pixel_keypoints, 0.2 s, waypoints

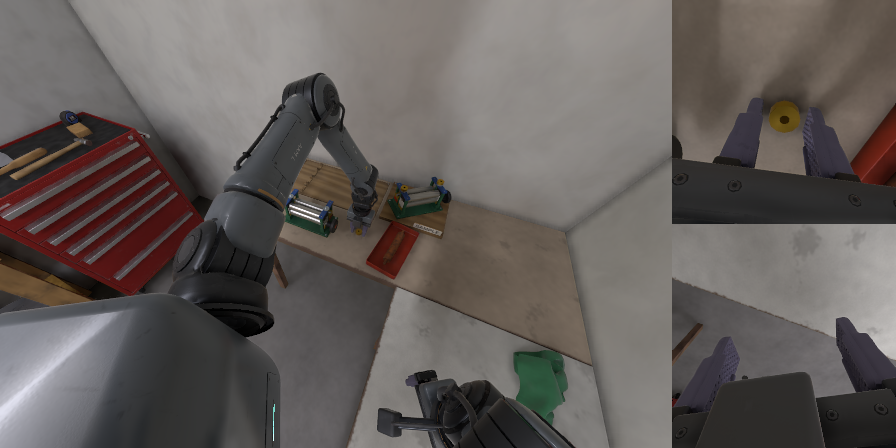R 154 335 387, 0 61 79, 15 78 -61, 94. L 93 27 915, 0 62 79, 91 33 -26, 39. Base. Head 82 52. Camera 754, 0 -61 -79

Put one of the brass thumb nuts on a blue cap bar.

L524480505528513504515506504 B500500500 E499500
